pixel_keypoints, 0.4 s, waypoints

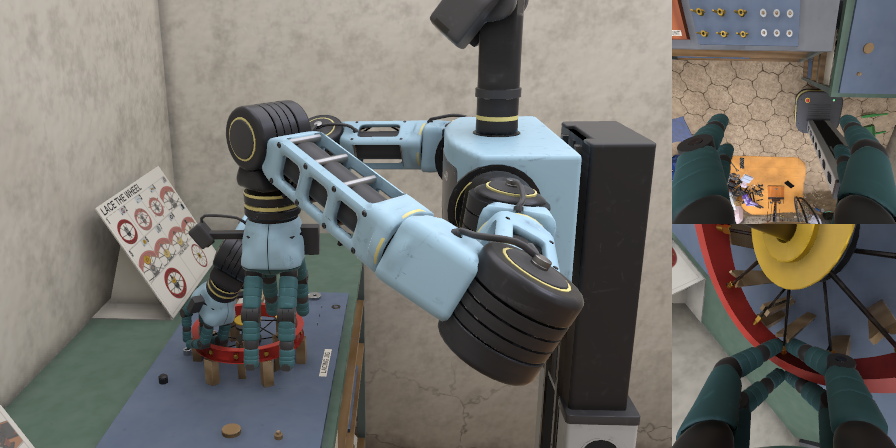R -259 213 1331, -42 71 56, 52 70 -49, 2, tips 19 -9 130, 19 9 130, -19 7 130, -19 -6 130. L -64 119 797, 2 95 30, 8 -30 95, 112, tips 19 66 131, 19 -66 131, -19 -66 131, -19 66 131. Base. Camera 683, -2 -95 -30

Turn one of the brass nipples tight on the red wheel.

R383604501359659501365675499t500500500i500500500m500500500r500500500 L437504500
